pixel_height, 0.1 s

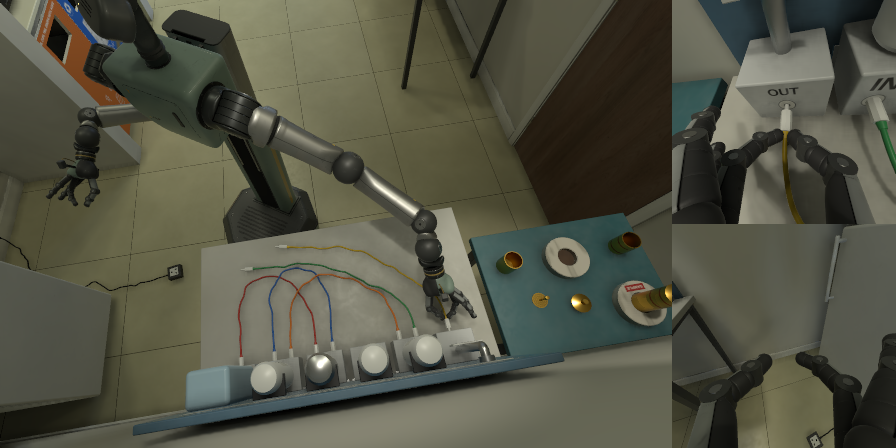R -962 1015 545, -9 35 -93, -100 1 10, 26, tips 0 -23 145, 23 102 129, 0 21 147, -23 103 129. L 287 1089 154, 28 64 -72, -96 25 -16, 3, tips 0 13 145, 23 -78 145, 0 -8 146, -23 -78 146. Base. Camera 1138, -5 92 40, 100 5 0

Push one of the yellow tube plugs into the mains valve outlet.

R080201123500500500501t500500500i500500500m500500500r500500500 L446318050500500500497t500489495i500501500m500517492r500500500 B500500500
